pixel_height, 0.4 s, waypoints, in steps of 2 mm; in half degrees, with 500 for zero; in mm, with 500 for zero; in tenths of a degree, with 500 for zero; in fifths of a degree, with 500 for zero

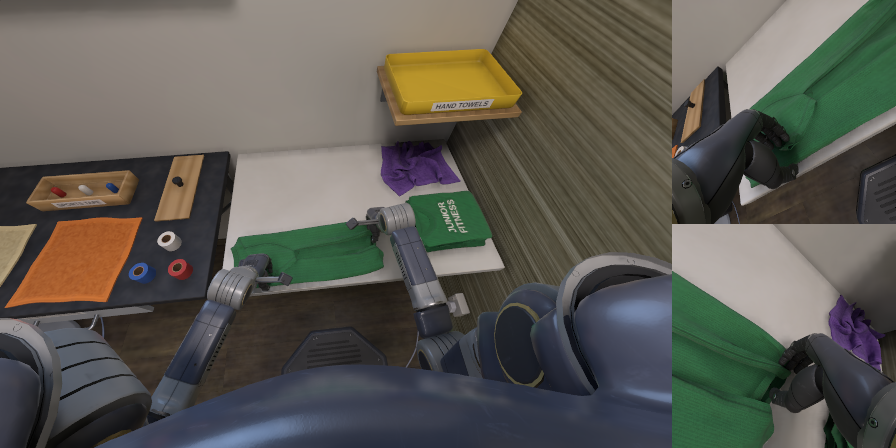R 121 707 372, 2 99 -15, -10 15 98, 38, tips 15 20 124, 21 73 125, 4 73 125, -12 74 122, -28 75 109. L -204 704 218, 1 99 -11, 10 -12 -99, 38, tips 15 -20 124, 21 -73 126, 4 -73 125, -12 -73 121, -27 -76 109. Base. Head -6 60. Camera 1536, 0 87 50, 100 0 0

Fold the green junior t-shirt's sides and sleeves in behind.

R374241417499500500501t500500500i500501500m500500500r500500500l500500500 L266287419491500499501t500501500i500499500m500500500r500500500l500500500 B500500500
